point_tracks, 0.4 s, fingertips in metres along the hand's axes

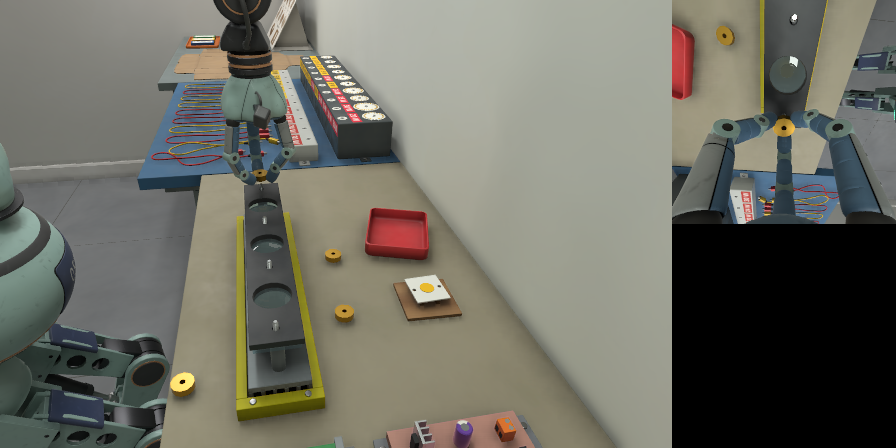R -118 -80 699, -1 85 52, -97 -13 20, 19, tips 0 -18 147, 16 8 147, -15 9 146. Base. Camera 414, 1 -85 -52
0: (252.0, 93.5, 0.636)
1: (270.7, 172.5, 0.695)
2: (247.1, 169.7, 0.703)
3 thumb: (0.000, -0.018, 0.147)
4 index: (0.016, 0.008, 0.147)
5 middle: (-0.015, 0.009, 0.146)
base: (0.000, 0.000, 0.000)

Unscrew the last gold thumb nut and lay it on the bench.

0: (228.8, 86.6, 0.622)
1: (244.6, 167.8, 0.680)
2: (231.5, 165.1, 0.688)
3 thumb: (0.000, -0.007, 0.142)
4 index: (0.005, 0.001, 0.141)
5 middle: (-0.004, 0.001, 0.140)
